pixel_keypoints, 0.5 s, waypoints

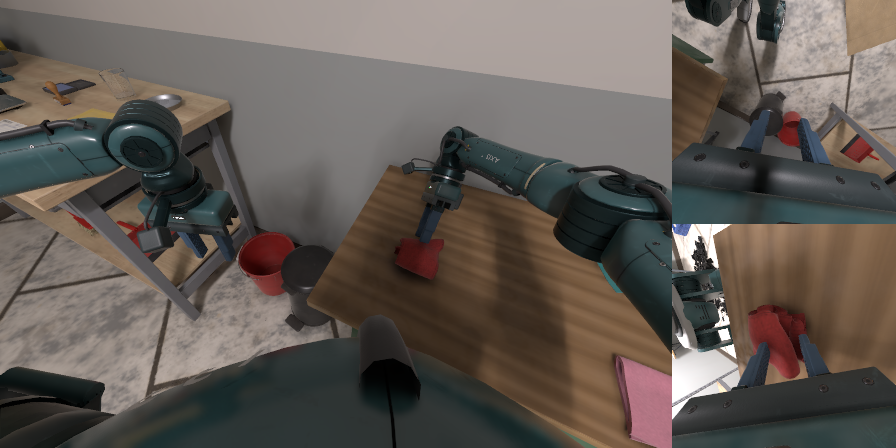R 201 25 581, -30 93 21, 13 -18 97, 42. L -206 46 429, 0 68 73, -99 -9 8, 40. Base. Camera 1294, 0 -68 -73

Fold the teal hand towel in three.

R634415325609507401603486399 L348460499 B500500500
